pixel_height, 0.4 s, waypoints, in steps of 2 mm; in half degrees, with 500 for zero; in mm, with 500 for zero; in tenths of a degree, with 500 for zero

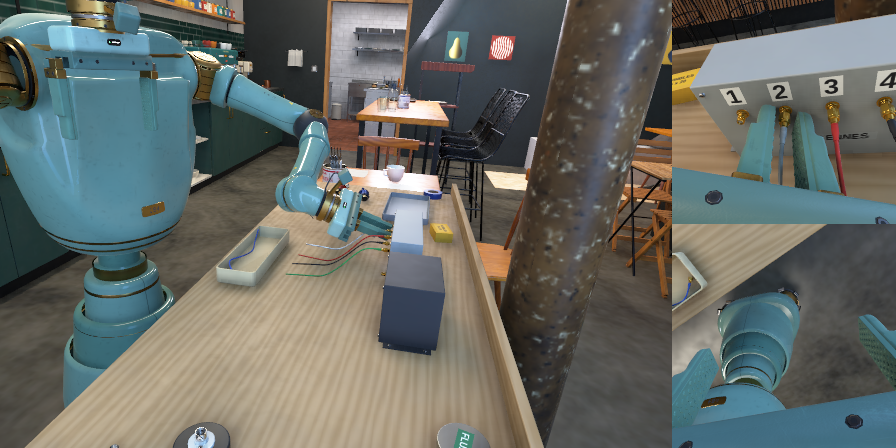R -304 94 598, 0 100 0, -50 0 -87, 110. L 126 334 869, 94 35 -2, -17 41 -90, 15. Base. Camera 1255, 2 35 94, 100 -5 0

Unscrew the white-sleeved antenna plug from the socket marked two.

R112124581500500500500 L384230461569500487495 B500500500
